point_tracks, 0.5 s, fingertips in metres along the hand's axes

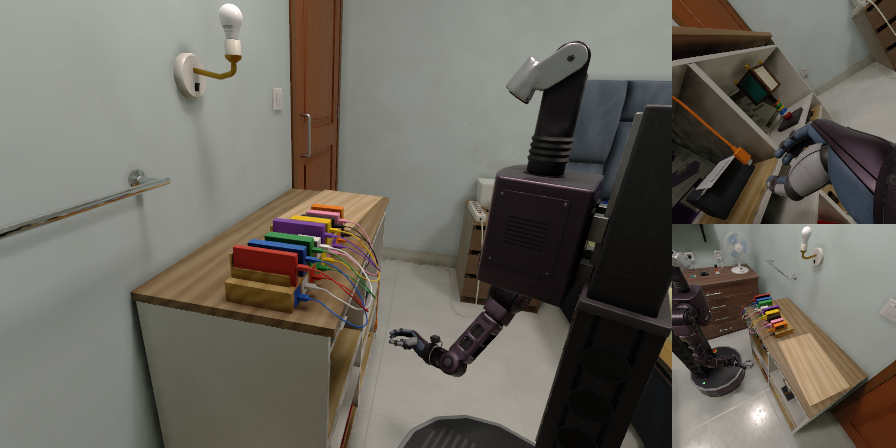R 185 371 1140, -97 4 23, 21 -29 93, 22, tips 13 22 105, 20 56 105, 5 57 105, -8 34 56, -18 34 49. Base. Camera 1214, 3 -94 -34
0: (430.1, 338.7, 1.112)
1: (391.5, 341.1, 1.120)
2: (392.3, 333.5, 1.160)
3 thumb: (0.013, 0.022, 0.105)
4 index: (0.020, 0.056, 0.105)
5 middle: (0.005, 0.057, 0.105)
6 ring: (-0.008, 0.034, 0.056)
7 little: (-0.018, 0.034, 0.049)
base: (0.000, 0.000, 0.000)

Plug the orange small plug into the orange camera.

0: (430.0, 338.7, 1.113)
1: (391.4, 341.2, 1.121)
2: (392.2, 333.5, 1.160)
5 middle: (0.005, 0.057, 0.106)
7 little: (-0.018, 0.033, 0.048)
base: (0.006, -0.018, 0.011)
